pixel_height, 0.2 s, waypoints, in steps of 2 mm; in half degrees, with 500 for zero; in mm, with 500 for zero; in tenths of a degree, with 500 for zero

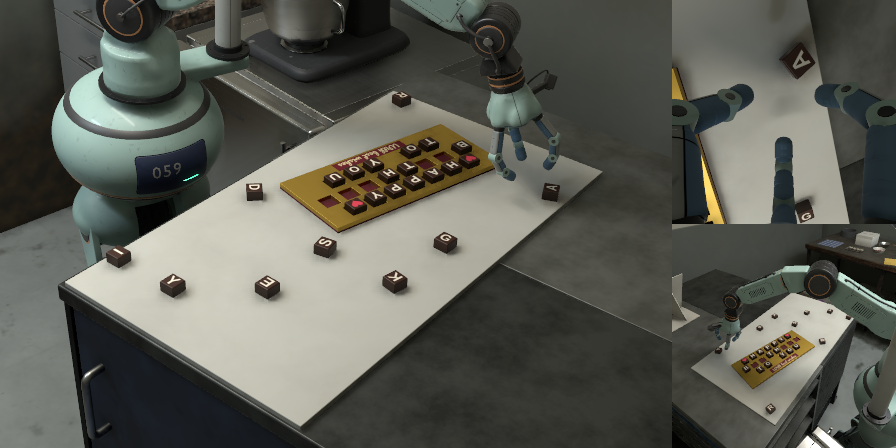R 359 963 1612, 31 95 -7, 8 -10 -99, 58, tips 0 -37 147, 32 19 146, -32 18 146. Base. Camera 1962, 2 56 83, 100 -3 0

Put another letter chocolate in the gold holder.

R551171492491487491501t500500500i500500500m500500500 B500501500
